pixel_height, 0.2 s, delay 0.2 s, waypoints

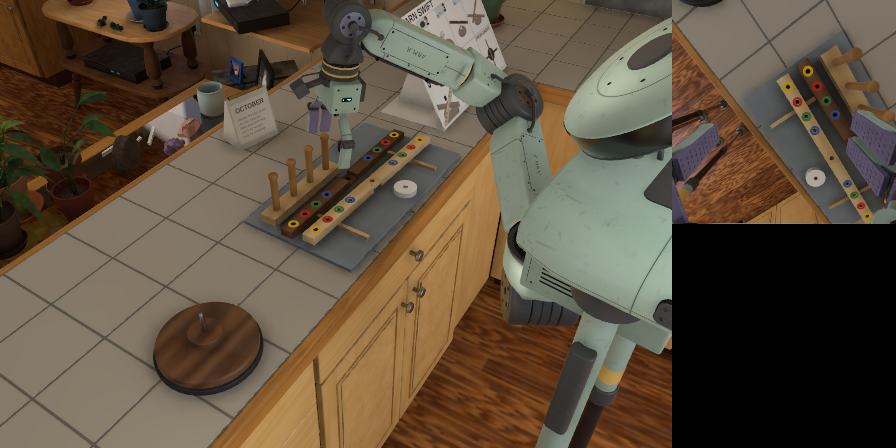R -29 641 978, -14 99 -5, -36 0 93, 120. Base. Camera 869, -2 64 77, 100 3 0

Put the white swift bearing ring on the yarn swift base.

R345151201500532503456 B500500500
